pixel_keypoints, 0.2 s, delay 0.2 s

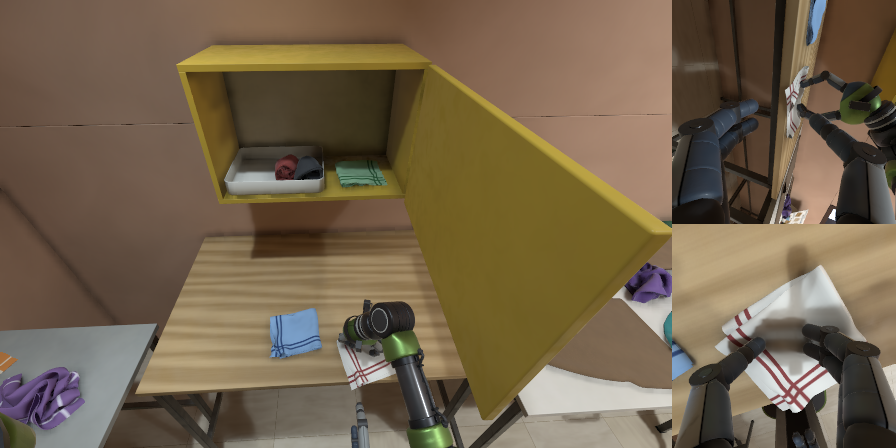R 73 342 810, 10 64 77, 98 8 -19, 40, tips 0 -29 146, 12 28 147, -12 28 147. L 55 456 666, -4 -36 93, -2 -93 -36, 56, tips 0 37 146, 12 -36 147, -12 -36 147. Base. Head 7 39. Camera 1576, 0 -78 -63

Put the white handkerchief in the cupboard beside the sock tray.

R521661496510681496535690488t500497501i500500500m500500500 L530873500523777502522807498t500500500i500500500m500500500 B500500500
